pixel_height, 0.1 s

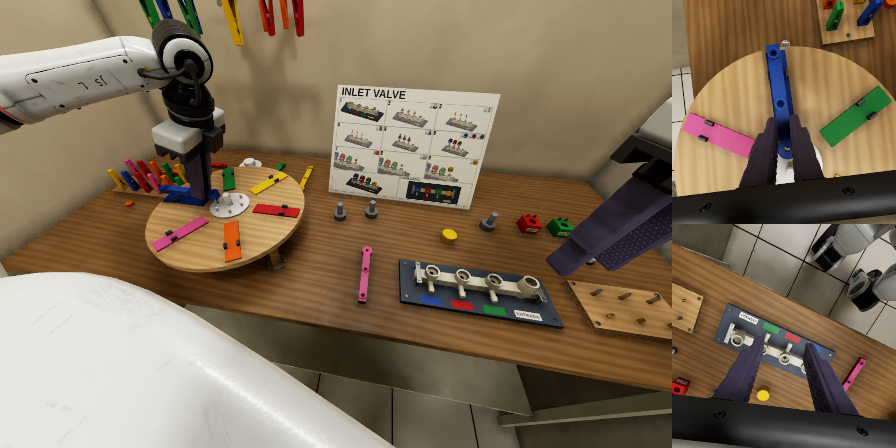R 286 211 149, 0 100 0, -99 0 -12, 50. L -297 302 399, -33 94 6, 17 0 99, 15. Base. Head 28 46. Camera 444, 0 72 70, 100 0 0

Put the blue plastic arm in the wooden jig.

R587258232500500500500 L203193129499500501485 B500500500
